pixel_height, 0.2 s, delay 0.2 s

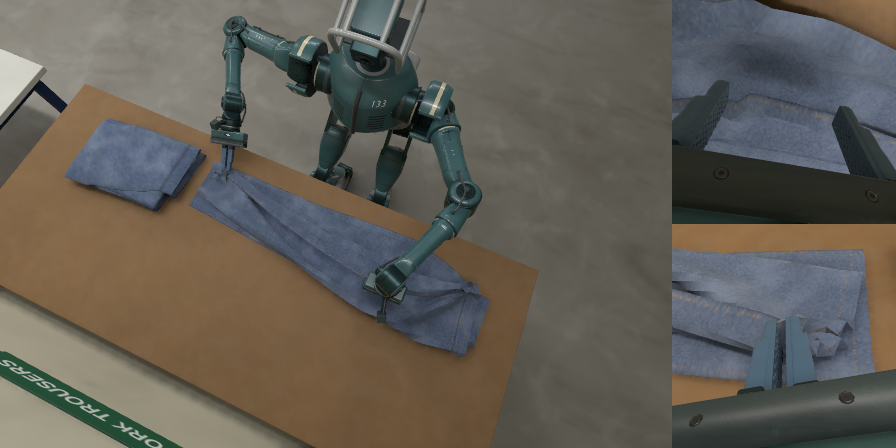R -368 1120 581, -15 49 -86, -99 -1 17, 6. L 136 1099 153, 0 100 -1, -91 0 42, 88. Base. Camera 1181, 0 95 32, 100 0 0

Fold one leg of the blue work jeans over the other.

R226166061500500500501 L378293037501500500500 B500500500
